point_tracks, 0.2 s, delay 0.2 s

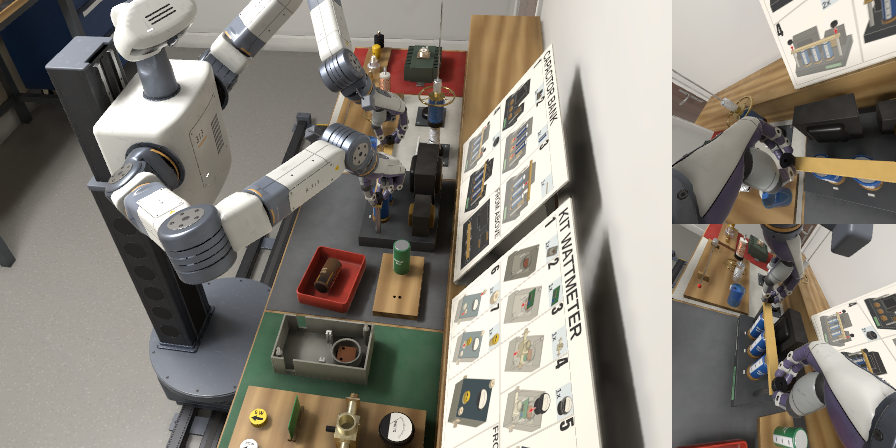R 88 -60 1268, 6 72 69, 67 -54 51, 15, tips 13 31 124, 24 62 125, 6 60 125, -10 41 58, -21 41 53. L 126 -201 1410, 6 72 69, -93 29 -21, 15, tips 15 -32 124, 24 -61 125, 5 -61 125, -9 -40 58, -21 -40 53. Base. Camera 986, -7 -72 -69
0: (375.9, 148.3, 1.186)
1: (371.6, 198.8, 1.260)
2: (382.2, 190.2, 1.277)
3: (0.013, 0.031, 0.124)
4: (0.024, 0.062, 0.125)
5: (0.006, 0.060, 0.125)
6: (-0.010, 0.041, 0.058)
7: (-0.021, 0.041, 0.053)
10: (388.7, 92.3, 1.327)
11: (381.9, 138.8, 1.407)
12: (395.6, 135.0, 1.414)
13: (0.015, -0.032, 0.124)
14: (0.024, -0.061, 0.125)
15: (0.005, -0.061, 0.125)
16: (-0.009, -0.040, 0.058)
17: (-0.021, -0.040, 0.053)
base: (0.000, 0.000, 0.000)

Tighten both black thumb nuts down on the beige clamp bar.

0: (375.7, 148.1, 1.187)
1: (371.9, 194.7, 1.269)
2: (381.4, 193.6, 1.270)
3: (0.018, 0.055, 0.116)
4: (0.022, 0.049, 0.120)
5: (0.006, 0.050, 0.121)
6: (-0.010, 0.042, 0.056)
7: (-0.021, 0.042, 0.051)
10: (389.5, 92.4, 1.326)
11: (385.0, 136.4, 1.413)
12: (393.4, 137.8, 1.407)
13: (0.017, -0.054, 0.115)
14: (0.022, -0.049, 0.121)
15: (0.006, -0.050, 0.120)
16: (-0.010, -0.041, 0.056)
17: (-0.021, -0.040, 0.051)
